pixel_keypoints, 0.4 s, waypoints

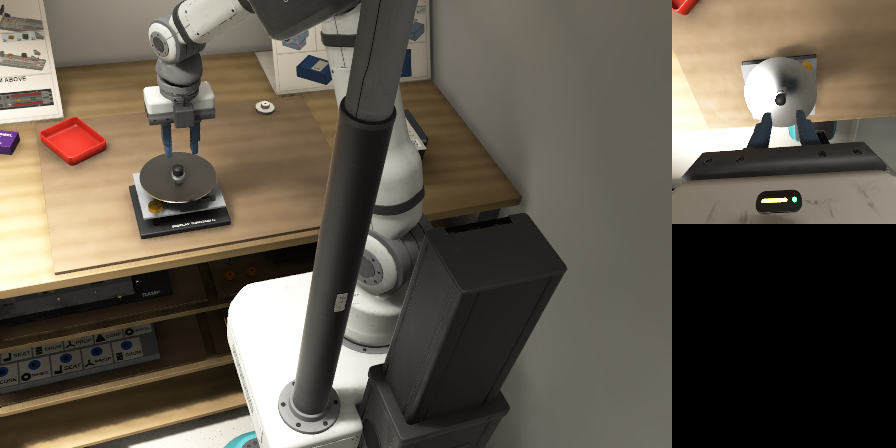R -276 -137 1243, -13 70 70, 93 -16 33, 35. Base. Camera 981, 13 -70 -70

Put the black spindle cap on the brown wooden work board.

R340314519 B500500500
